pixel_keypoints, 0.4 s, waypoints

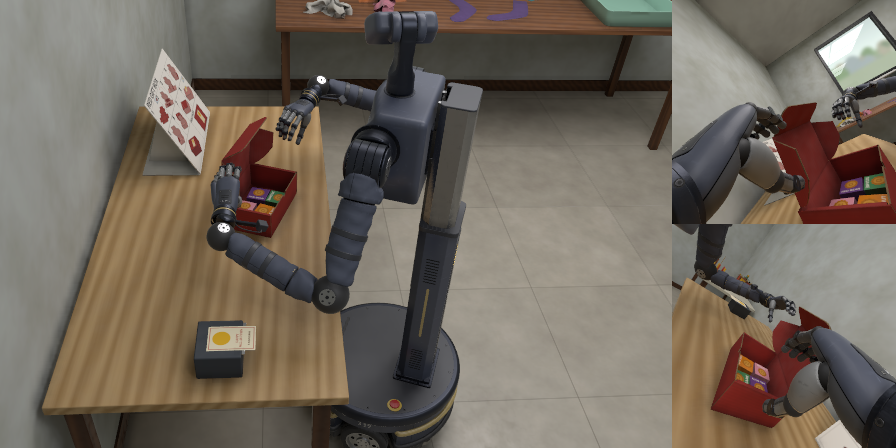R -135 -272 2117, -31 95 7, -28 -3 -96, 75, tips 15 2 124, 21 91 125, 4 92 126, -12 92 122, -28 93 108. L -273 -106 1841, 3 -17 98, 4 98 17, 75, tips 14 -2 124, 21 -91 125, 4 -92 126, -13 -93 121, -27 -91 109. Base. Camera 2069, 4 -78 -62

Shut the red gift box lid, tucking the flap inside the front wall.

R458309508453368492442352498t499501500r500500500l500500500 L386444503399457502393411502t500500500i500500500m500500499r500500500l499498499
